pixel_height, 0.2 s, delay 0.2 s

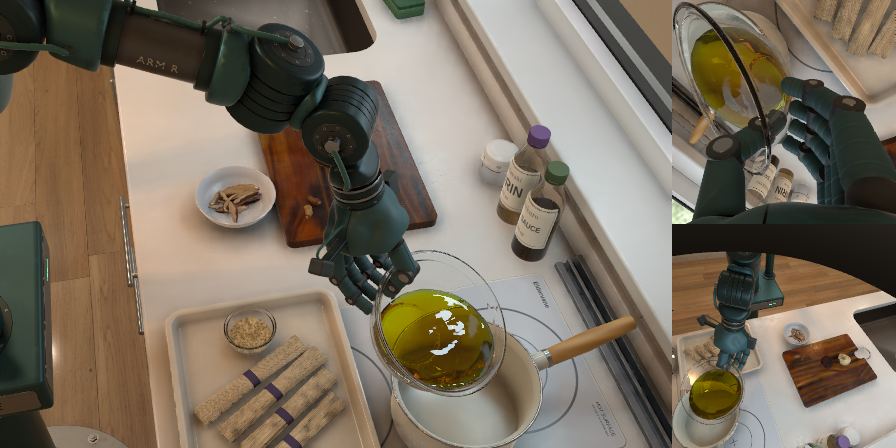R 106 814 604, 27 95 -16, -81 32 49, 2, tips 0 -9 143, 35 5 146, 12 11 146, -12 11 146, -35 5 145. Camera 999, 4 76 65, 100 -6 0

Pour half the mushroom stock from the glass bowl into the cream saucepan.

R399297177504500506498t500519490i500491495m500486494r500487495l500490495
